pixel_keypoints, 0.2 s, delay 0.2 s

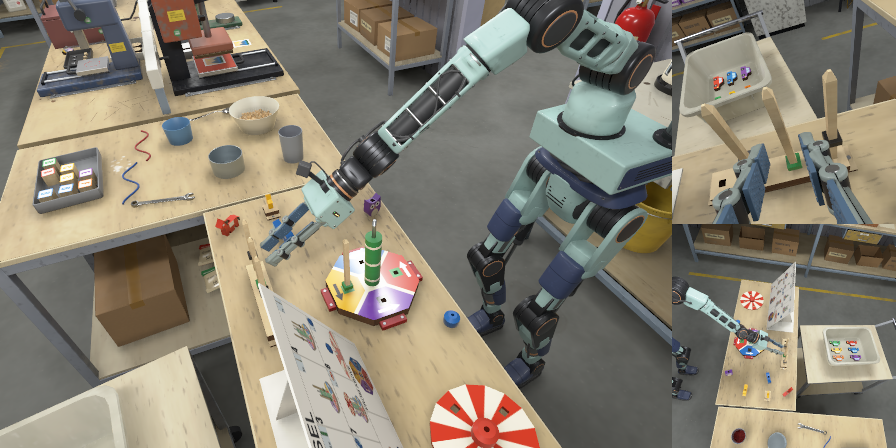R -127 51 858, -72 65 22, -36 -63 69, 34. Base. Camera 743, -3 -73 -68

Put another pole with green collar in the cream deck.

R478480503440551503433525503 B500500500
